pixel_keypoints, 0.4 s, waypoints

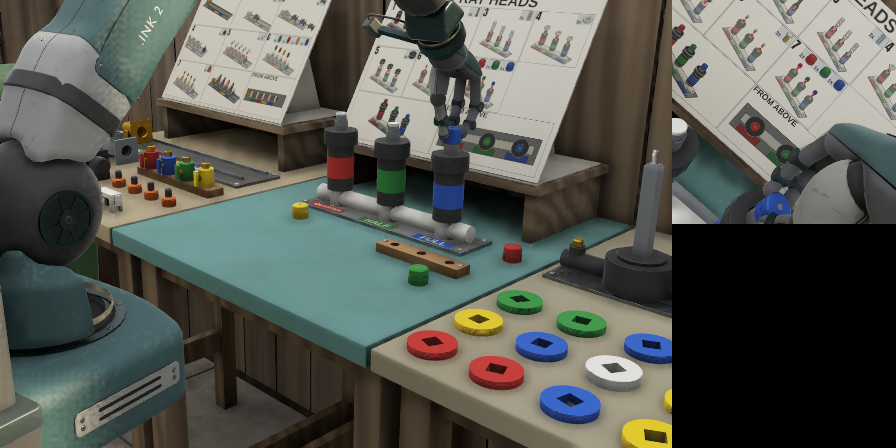R 169 -140 1185, -3 93 36, 70 -23 67, 15, tips 15 30 124, 25 58 125, 5 61 125. Base. Camera 413, 1 -95 -32

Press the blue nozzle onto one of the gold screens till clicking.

R620250504609375507617372499t505542479i494478489m500480489 B500500500
